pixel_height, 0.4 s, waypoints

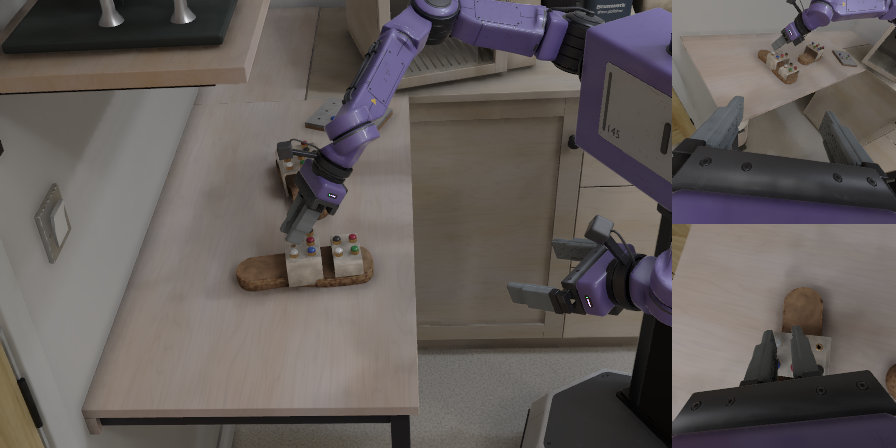R -141 915 1219, -55 81 -21, -35 0 94, 21. L 221 769 907, -64 38 67, 69 -9 72, 94. Camera 1024, -4 59 80, 100 7 0

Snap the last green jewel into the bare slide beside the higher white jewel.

R312174116501520500505 L540269255500500500500
